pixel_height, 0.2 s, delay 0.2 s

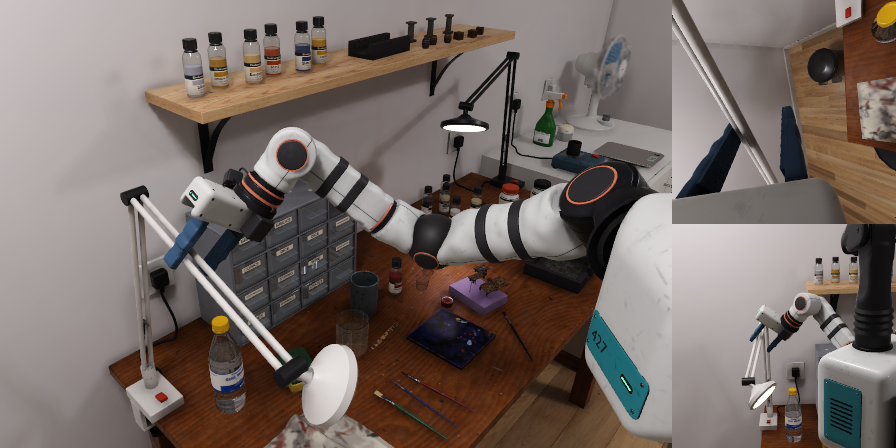R -191 435 656, -62 75 -24, 49 61 62, 57. Camera 864, 0 49 87, 100 0 0

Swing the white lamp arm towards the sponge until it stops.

R242233434534486513499
